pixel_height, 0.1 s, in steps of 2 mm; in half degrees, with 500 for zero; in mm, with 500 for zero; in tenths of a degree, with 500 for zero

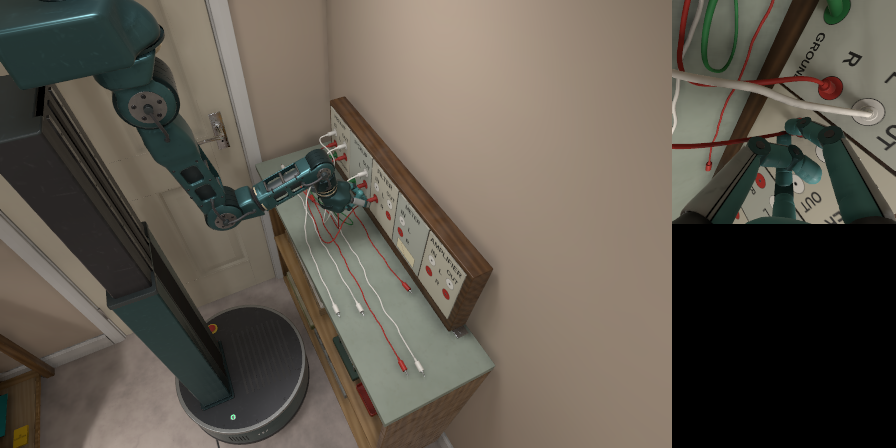R 63 884 813, 70 64 32, 58 -77 27, 16, tips 0 29 106, 9 5 152, -9 5 153. Base. Camera 1864, -2 77 64, 100 2 0

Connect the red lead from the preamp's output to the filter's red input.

R363202490500500500485t500500498i497498496m503498496 B500500500
